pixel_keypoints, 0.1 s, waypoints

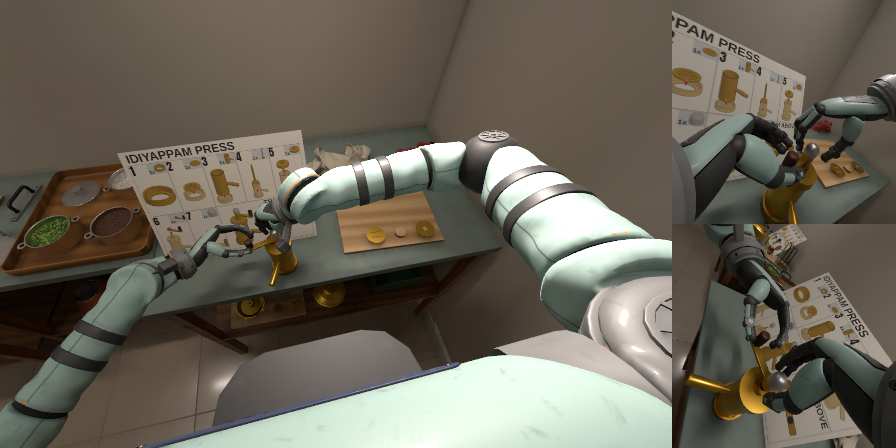R -138 20 586, -1 56 83, -85 -44 29, 32, tips 13 17 104, 20 61 106, 6 61 105. L -196 41 571, 93 12 34, 10 82 -56, 28, tips 13 -19 105, 20 -60 105, 5 -60 105. Base. Head -13 54. Camera 662, 1 -56 -83

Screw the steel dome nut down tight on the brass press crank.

R427462500447520500430504500t500500500i499501500m500500500 L350519499409537507411517493t500493500i500508500m500508500 B500500499 E498500
